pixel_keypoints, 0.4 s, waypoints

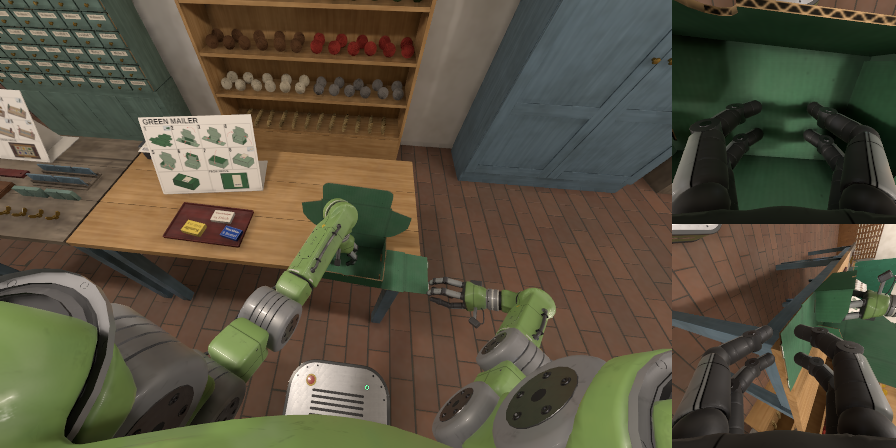R 317 219 805, -81 1 58, -45 -65 -62, 23, tips 19 -20 146, 18 19 147, -18 20 146, -18 -20 146. L 11 118 873, 0 56 83, -99 -9 6, 50, tips 18 33 146, 18 -33 146, -18 -33 146, -18 33 147. Base. Camera 803, 0 -57 -82

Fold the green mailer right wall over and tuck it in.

R625607513586603516582592509t500500500i500501499m500500500r500500500 L503525507490549506513553507t500500500i500491502m500494501r500501500 B500500500
